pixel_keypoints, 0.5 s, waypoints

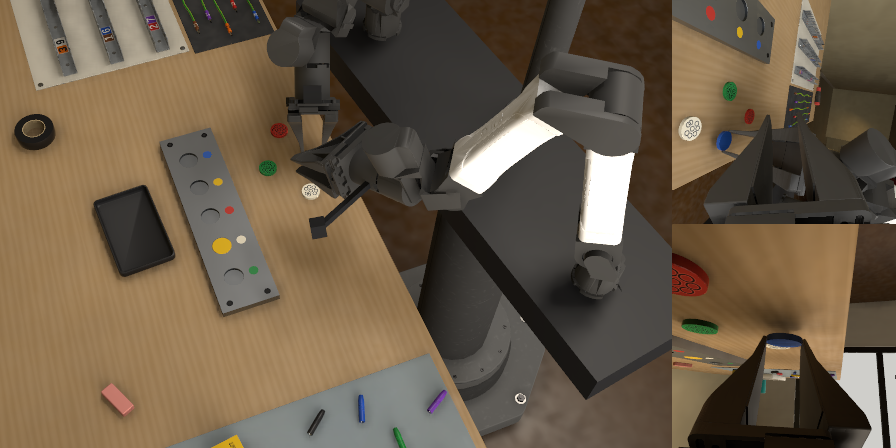R -39 -122 1533, 0 98 19, 100 -1 3, 29. L -53 -88 1376, -70 -34 63, -29 -68 -68, 22. Camera 1231, 3 -55 -83

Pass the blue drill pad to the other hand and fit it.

R417267459428381448454369450 L509441511451389510459419510
